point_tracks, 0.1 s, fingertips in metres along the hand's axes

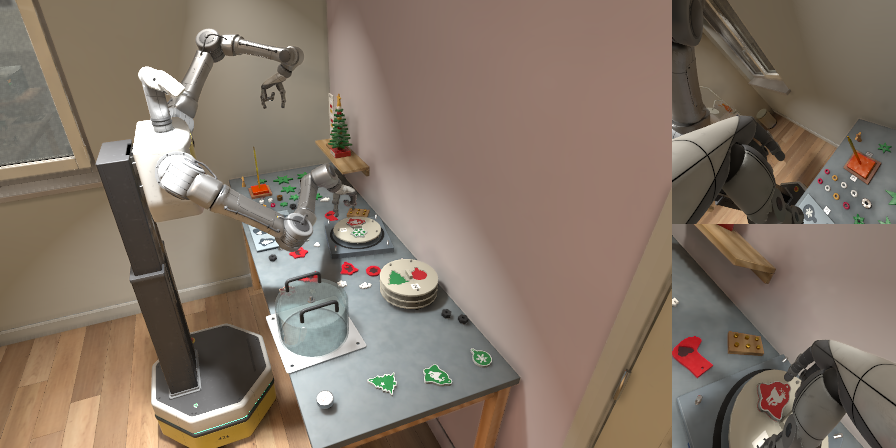R 39 -61 1837, 3 85 52, 80 -33 50, 52, tips 11 4 134, 17 98 136, 7 47 80, -11 43 71. L -278 -530 1898, 4 85 52, 100 -3 -2, 43, tips 12 -10 134, 17 -91 136, 7 -47 80, -11 -43 71. Base. Camera 1845, -3 -85 -52
0: (343.3, 183.9, 1.775)
1: (337.2, 211.7, 1.820)
2: (350.5, 206.3, 1.855)
3 thumb: (0.011, 0.004, 0.134)
4 index: (0.017, 0.098, 0.136)
5 middle: (0.007, 0.047, 0.080)
6 ring: (-0.011, 0.043, 0.071)
10: (269.5, 76.3, 1.835)
11: (279.7, 103.9, 1.897)
12: (265.7, 104.4, 1.898)
13 thumb: (0.012, -0.010, 0.134)
14 index: (0.017, -0.091, 0.136)
15 middle: (0.007, -0.047, 0.080)
16 ring: (-0.011, -0.043, 0.071)
base: (0.000, 0.000, 0.000)

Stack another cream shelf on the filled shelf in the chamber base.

0: (343.1, 183.8, 1.776)
1: (337.1, 211.5, 1.821)
2: (350.3, 206.2, 1.856)
3 thumb: (0.010, 0.004, 0.134)
5 middle: (0.007, 0.047, 0.079)
10: (269.4, 76.4, 1.837)
11: (279.5, 103.9, 1.899)
12: (265.5, 104.4, 1.900)
14 index: (0.017, -0.090, 0.136)
16 ring: (-0.011, -0.044, 0.070)
base: (0.001, -0.014, 0.000)
